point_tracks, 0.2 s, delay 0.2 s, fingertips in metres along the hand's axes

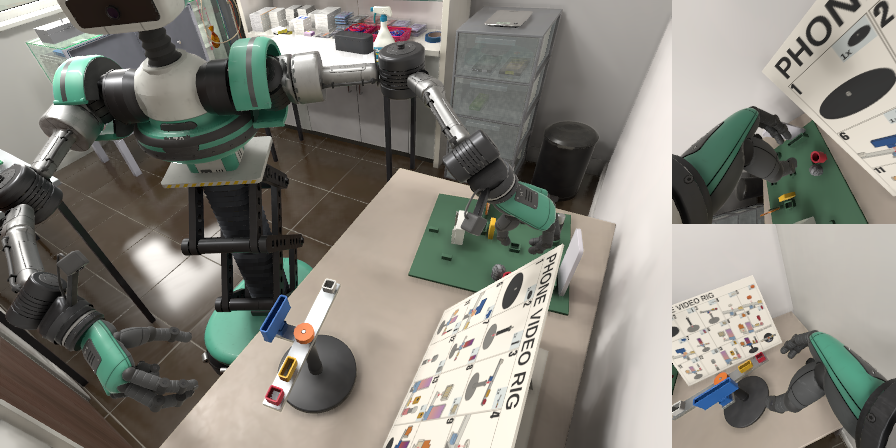R -227 206 574, 79 23 57, 33 62 -71, 72, tips 14 3 124, 24 90 126, 6 91 125, -10 40 66, -21 39 60. L 330 33 687, 20 53 82, -93 -15 32, 30, tips 15 -24 124, 24 -69 126, 6 -69 125, -10 -40 66, -22 -39 59. Base. Camera 721, -12 -73 -68
0: (91.0, 358.4, 0.506)
1: (182.1, 335.0, 0.607)
2: (185.2, 389.1, 0.541)
3 thumb: (0.014, 0.003, 0.124)
4 index: (0.024, 0.090, 0.126)
5 middle: (0.006, 0.091, 0.125)
6 ring: (-0.010, 0.040, 0.066)
7 little: (-0.021, 0.039, 0.060)
10: (535.2, 202.5, 0.588)
11: (504.5, 239.0, 0.695)
12: (534.8, 243.6, 0.679)
13 thumb: (0.015, -0.024, 0.124)
14 index: (0.024, -0.069, 0.126)
15 middle: (0.006, -0.069, 0.125)
16 ring: (-0.010, -0.040, 0.066)
17 little: (-0.022, -0.039, 0.059)
base: (0.000, 0.000, 0.000)

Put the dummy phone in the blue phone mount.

0: (91.0, 358.3, 0.506)
1: (182.0, 334.9, 0.607)
2: (185.2, 389.0, 0.541)
6 ring: (-0.009, 0.040, 0.066)
7 little: (-0.021, 0.039, 0.059)
10: (591.7, 193.3, 0.601)
11: (554.0, 230.5, 0.708)
12: (585.0, 234.7, 0.691)
16 ring: (-0.010, -0.040, 0.065)
17 little: (-0.021, -0.039, 0.058)
